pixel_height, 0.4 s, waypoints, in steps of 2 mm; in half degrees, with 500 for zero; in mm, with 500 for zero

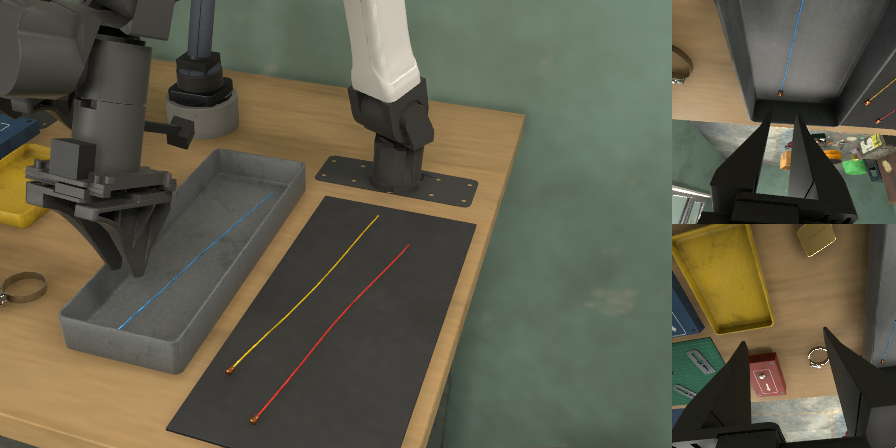R -301 354 745, -4 100 3, 94 5 -33, 75. L -183 415 569, -14 92 -37, 90 -4 -43, 23. Camera 1285, 1 55 84, 100 -2 0

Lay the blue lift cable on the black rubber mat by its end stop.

R046114466500500500500 L110320411500499500500
